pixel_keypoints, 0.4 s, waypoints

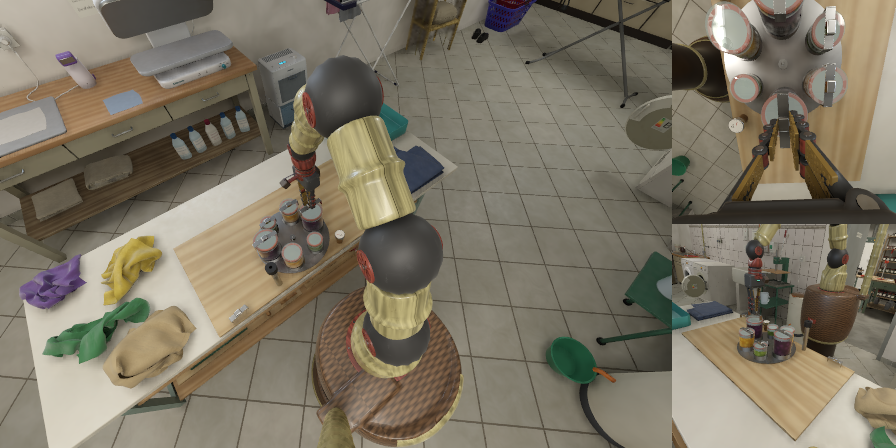R -99 -83 1003, 0 52 85, -62 -67 41, 17. Camera 1003, 0 -52 -85

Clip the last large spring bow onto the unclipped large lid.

R470438507475471508472465504
